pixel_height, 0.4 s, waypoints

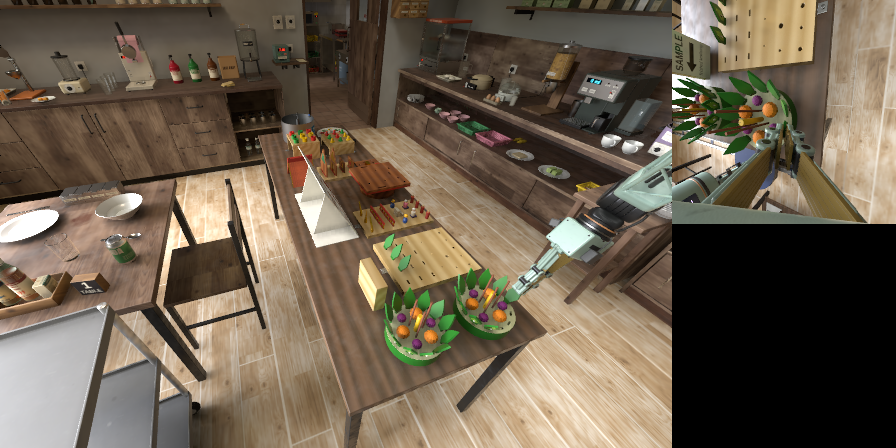R 580 698 527, -43 90 -10, 87 44 21, 4. Base. Camera 788, 0 64 77, 100 0 0

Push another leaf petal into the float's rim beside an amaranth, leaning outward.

R520288077500500500501 B500500500
